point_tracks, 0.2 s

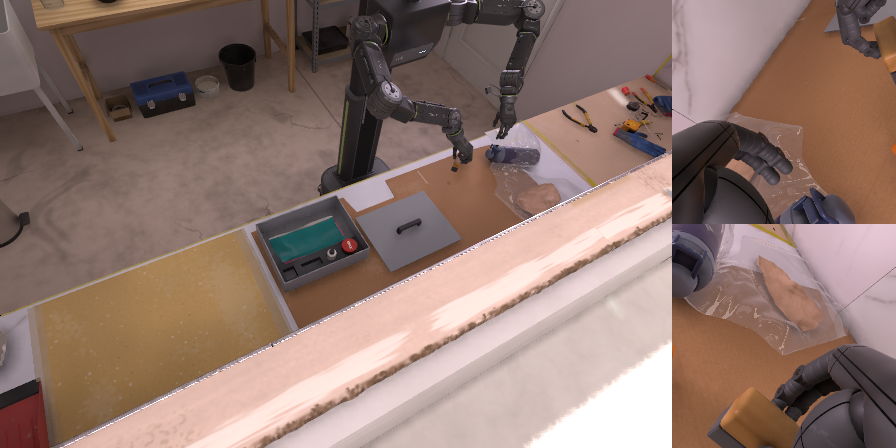R 494 -261 1598, -7 56 83, 89 41 -21, 21, tips 13 22 104, 20 56 105, 6 56 105, -8 35 47, -19 35 42. L 661 -382 1641, -7 56 82, -7 -83 56, 57, tips 12 -4 104, 20 -74 105, 6 -74 105, -8 -34 55, -18 -33 50. Base. Camera 1248, 7 -56 -83
0: (468.8, 135.6, 1.499)
1: (453.6, 155.9, 1.602)
2: (463.4, 159.8, 1.593)
3: (0.013, 0.022, 0.104)
4: (0.020, 0.056, 0.105)
5: (0.006, 0.056, 0.105)
6: (-0.008, 0.035, 0.047)
7: (-0.019, 0.035, 0.042)
10: (508.7, 106.5, 1.542)
11: (493.3, 123.5, 1.662)
12: (498.9, 136.6, 1.619)
13: (0.012, -0.004, 0.104)
14: (0.020, -0.074, 0.105)
15: (0.006, -0.074, 0.105)
16: (-0.008, -0.034, 0.055)
17: (-0.018, -0.033, 0.050)
base: (0.000, 0.000, 0.000)

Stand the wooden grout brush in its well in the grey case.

0: (466.4, 135.0, 1.475)
1: (452.9, 156.3, 1.577)
2: (459.3, 158.8, 1.572)
3: (0.014, 0.038, 0.099)
4: (0.019, 0.048, 0.103)
5: (0.005, 0.048, 0.102)
6: (-0.008, 0.034, 0.048)
7: (-0.018, 0.035, 0.042)
10: (508.6, 106.5, 1.542)
11: (493.3, 123.5, 1.662)
12: (498.8, 136.6, 1.619)
13: (0.012, -0.005, 0.104)
16: (-0.009, -0.034, 0.055)
